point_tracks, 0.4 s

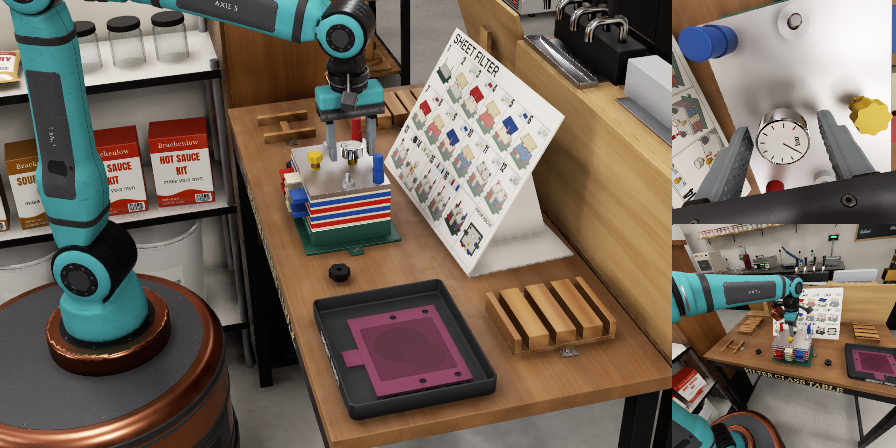R 28 -129 1659, 5 85 53, -97 15 -16, 56. Camera 897, -4 -85 -52
0: (348.0, 86.2, 1.595)
1: (371.8, 146.4, 1.665)
2: (329.5, 152.6, 1.653)

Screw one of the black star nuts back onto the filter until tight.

0: (345.3, 69.9, 1.586)
1: (366.6, 131.8, 1.654)
2: (329.3, 136.4, 1.645)
